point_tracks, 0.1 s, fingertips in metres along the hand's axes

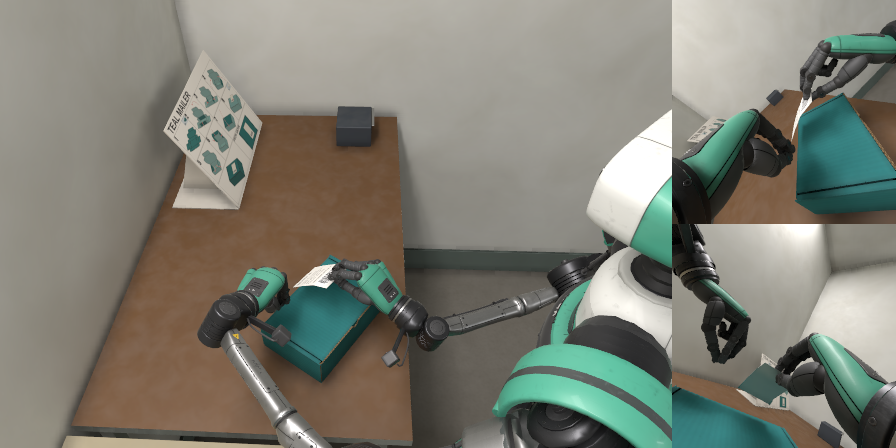R 1 111 1094, -75 -11 66, -29 -84 -46, 0, tips 14 43 124, 23 53 125, 6 53 125, -10 43 56, -22 41 51. L -109 153 1082, 17 39 90, -35 88 -32, 0, tips 14 -40 123, 23 -47 125, 7 -50 125, -10 -41 60, -21 -40 55. Base. Camera 1028, -2 -71 -71
0: (382.4, 288.0, 1.015)
1: (336.8, 280.8, 1.099)
2: (334.0, 273.1, 1.090)
3 thumb: (0.014, 0.043, 0.124)
4 index: (0.023, 0.053, 0.125)
5 middle: (0.006, 0.053, 0.125)
6 ring: (-0.010, 0.043, 0.056)
7 little: (-0.022, 0.041, 0.051)
10: (264.1, 280.7, 0.974)
11: (279.4, 302.8, 1.079)
12: (283.2, 293.7, 1.085)
13 thumb: (0.014, -0.040, 0.123)
14 index: (0.023, -0.047, 0.125)
15 middle: (0.007, -0.050, 0.125)
16 ring: (-0.010, -0.041, 0.060)
17 little: (-0.021, -0.040, 0.055)
base: (0.000, 0.000, 0.000)

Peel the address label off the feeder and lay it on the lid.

0: (382.4, 287.5, 1.017)
1: (336.8, 280.4, 1.100)
2: (334.0, 272.7, 1.091)
3 thumb: (0.016, 0.061, 0.117)
4 index: (0.021, 0.044, 0.120)
5 middle: (0.005, 0.042, 0.120)
6 ring: (-0.010, 0.044, 0.056)
7 little: (-0.021, 0.041, 0.051)
10: (264.2, 280.2, 0.975)
11: (279.5, 302.4, 1.080)
12: (283.2, 293.3, 1.086)
13 thumb: (0.014, -0.042, 0.123)
14 index: (0.024, -0.049, 0.125)
15 middle: (0.006, -0.049, 0.124)
base: (-0.006, 0.014, -0.004)
